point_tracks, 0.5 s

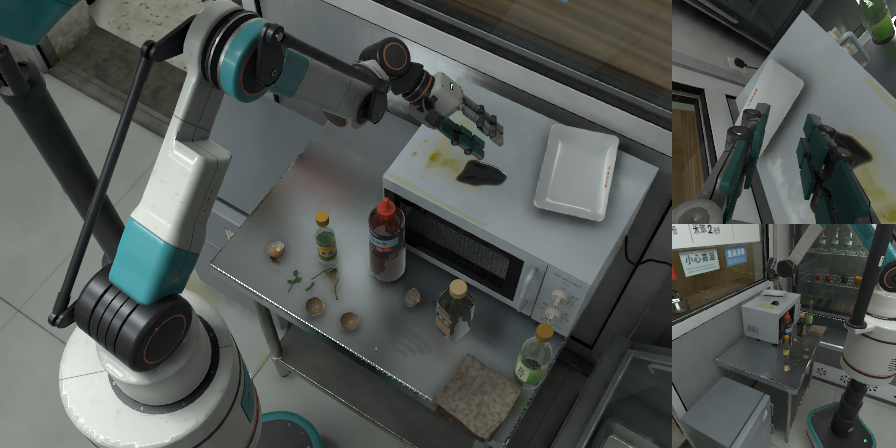R 280 -162 1543, 77 50 38, -62 47 63, 37. Camera 2498, -7 -50 -86
0: (437.4, 101.8, 1.497)
1: (494.8, 129.2, 1.525)
2: (472.5, 145.5, 1.561)

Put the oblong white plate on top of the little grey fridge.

0: (450.5, 103.5, 1.567)
1: (504.6, 132.0, 1.591)
2: (487.1, 140.8, 1.631)
